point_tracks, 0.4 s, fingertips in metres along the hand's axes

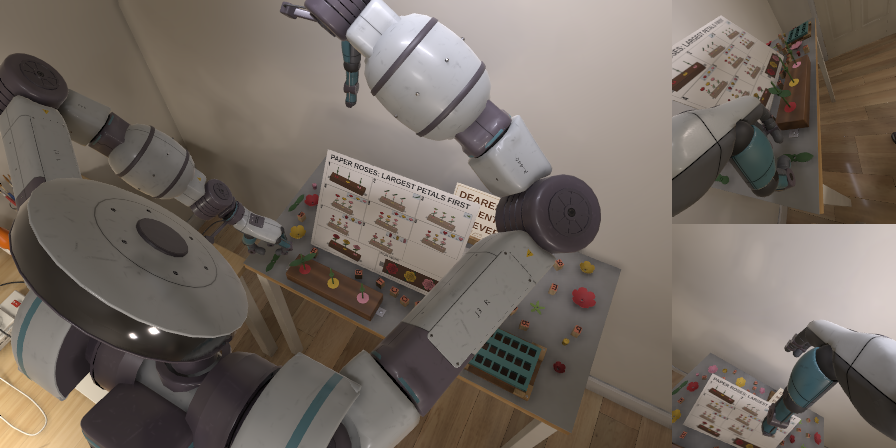R 63 -290 934, 8 57 82, 49 -74 46, 119, tips 21 -14 152, 30 130 154, 6 130 155. L -185 82 1367, 7 56 82, -100 0 9, 14, tips 24 -34 134, 26 -82 136, 9 -54 92. Base. Camera 1200, -8 -56 -82
0: (365.8, 18.1, 0.836)
1: (350.5, 96.4, 0.902)
2: (383.2, 54.0, 0.966)
3 thumb: (0.021, -0.014, 0.152)
4 index: (0.030, 0.130, 0.154)
5 middle: (0.006, 0.130, 0.155)
10: (261.9, 228.3, 1.269)
11: (264.4, 251.6, 1.369)
12: (275.9, 251.7, 1.366)
13 thumb: (0.024, -0.034, 0.134)
14 index: (0.026, -0.082, 0.136)
15 middle: (0.009, -0.054, 0.092)
base: (0.000, 0.000, 0.000)

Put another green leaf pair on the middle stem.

0: (365.9, 18.2, 0.835)
1: (350.5, 96.6, 0.901)
2: (383.2, 54.1, 0.966)
10: (262.5, 230.7, 1.276)
11: (265.1, 253.7, 1.376)
12: (276.6, 253.7, 1.373)
14 index: (0.025, -0.082, 0.136)
15 middle: (0.009, -0.054, 0.093)
